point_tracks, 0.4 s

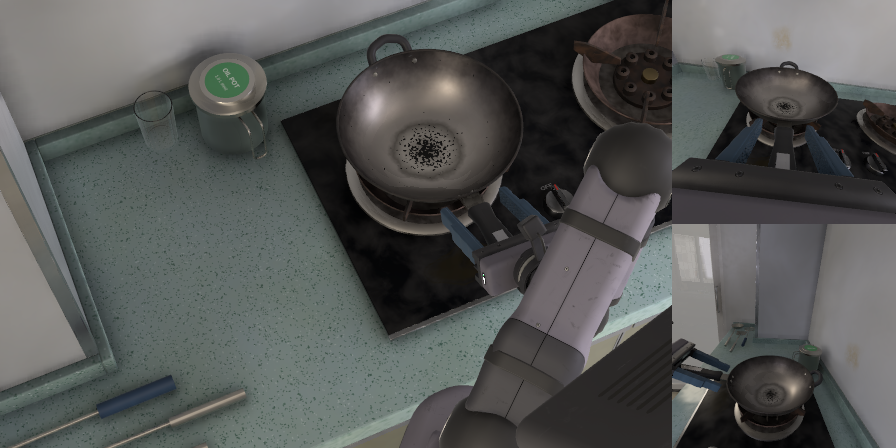R 198 -22 1565, -34 -46 82, 92 -33 20, 79. Camera 2272, -2 -51 -86
0: (517.2, 248.7, 1.467)
1: (444.4, 218.9, 1.555)
2: (508.3, 195.7, 1.575)

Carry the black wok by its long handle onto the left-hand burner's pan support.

0: (528.2, 232.5, 1.406)
1: (451.8, 202.2, 1.494)
2: (518.2, 178.2, 1.513)
